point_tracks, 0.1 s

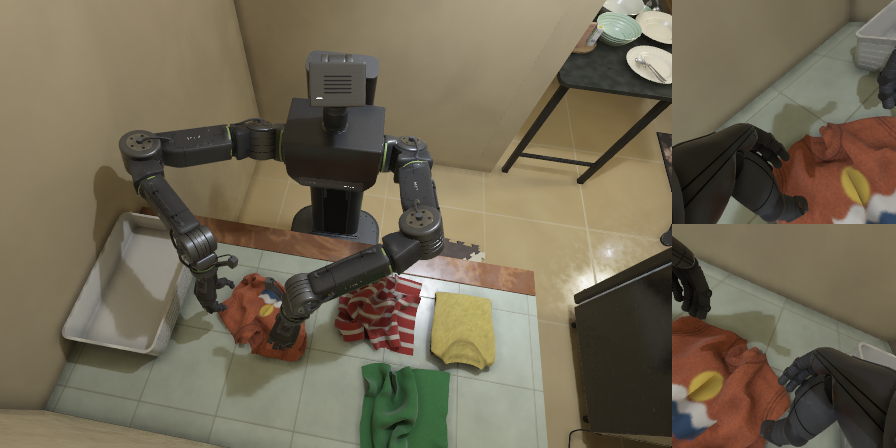R -286 189 968, 30 30 91, -37 91 -18, 43, tips 12 12 104, 18 67 106, 3 67 105, -10 67 102, -23 69 91. L -143 259 936, -14 16 98, 38 -90 20, 43, tips 13 -12 105, 18 -67 105, 3 -67 105, -11 -67 102, -23 -69 92. Base. Camera 1909, 2 -46 -89
0: (196.8, 288.7, 0.860)
1: (231.0, 284.0, 0.974)
2: (220.8, 306.5, 0.963)
3: (0.012, 0.012, 0.104)
4: (0.018, 0.067, 0.106)
5: (0.003, 0.067, 0.105)
6: (-0.010, 0.067, 0.102)
7: (-0.023, 0.069, 0.091)
10: (278.1, 331.3, 0.819)
11: (283.5, 313.6, 0.942)
12: (273.4, 337.2, 0.929)
13: (0.013, -0.012, 0.105)
14: (0.018, -0.067, 0.105)
15: (0.003, -0.067, 0.105)
16: (-0.011, -0.067, 0.102)
17: (-0.023, -0.069, 0.092)
base: (0.000, 0.000, 0.000)

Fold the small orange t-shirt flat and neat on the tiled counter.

0: (190.5, 300.6, 0.862)
1: (226.1, 292.7, 0.976)
2: (214.9, 314.5, 0.969)
3: (0.013, 0.011, 0.105)
6: (-0.011, 0.067, 0.102)
10: (272.2, 350.9, 0.815)
11: (281.4, 328.1, 0.938)
12: (272.0, 352.1, 0.930)
13: (0.013, -0.011, 0.105)
15: (0.003, -0.067, 0.106)
16: (-0.010, -0.067, 0.102)
17: (-0.023, -0.068, 0.092)
